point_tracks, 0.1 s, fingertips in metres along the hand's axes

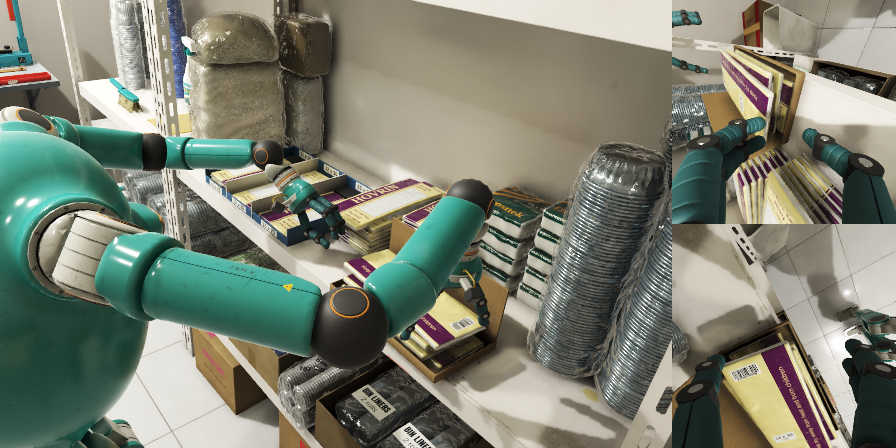R 185 169 919, -5 86 51, -97 7 -22, 126, tips 0 -75 146, 12 74 146, -12 74 146. L -13 28 1207, 61 79 -8, -48 45 75, 40, tips 0 29 146, 12 -28 147, -12 -28 147. Base. Camera 1564, 5 -87 -50
0: (455.0, 264.6, 0.858)
1: (482.3, 317.3, 0.935)
2: (402.9, 327.0, 0.903)
3 thumb: (0.000, -0.075, 0.146)
4 index: (0.012, 0.074, 0.146)
5 middle: (-0.012, 0.074, 0.146)
10: (297.2, 193.7, 1.217)
11: (323.1, 241.3, 1.230)
12: (335.9, 229.7, 1.185)
13 thumb: (0.000, 0.029, 0.146)
14 index: (0.012, -0.028, 0.147)
15 middle: (-0.012, -0.028, 0.147)
base: (0.000, 0.000, 0.000)

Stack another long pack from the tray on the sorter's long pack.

0: (455.1, 264.6, 0.858)
1: (482.3, 317.4, 0.935)
2: (402.9, 327.0, 0.903)
4 index: (0.012, 0.074, 0.147)
5 middle: (-0.012, 0.074, 0.147)
10: (309.6, 200.1, 1.237)
11: (338.9, 245.3, 1.232)
12: (348.5, 231.0, 1.186)
13 thumb: (0.000, 0.030, 0.146)
15 middle: (-0.012, -0.028, 0.146)
